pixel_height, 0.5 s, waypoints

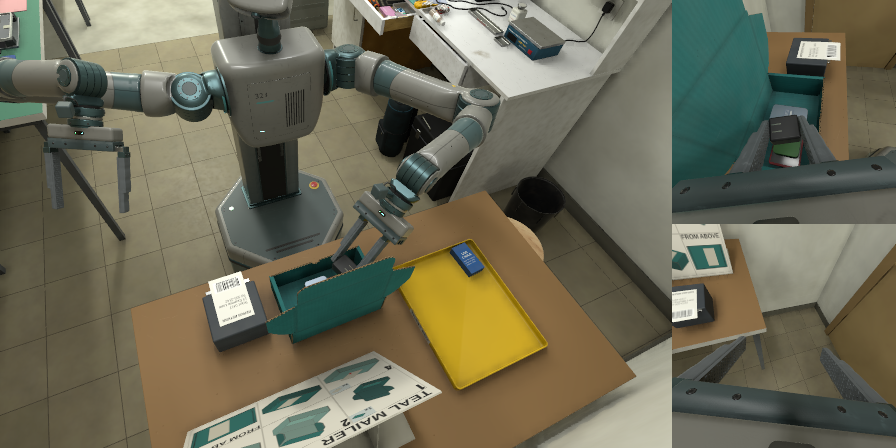R -484 698 510, -2 73 -68, -100 -1 2, 128. L 75 778 425, -52 71 -47, -67 0 75, 49. Base. Camera 897, 5 82 57, 100 -7 0

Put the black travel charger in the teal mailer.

R090204199500500500500 L293282110500537500488 B500500500
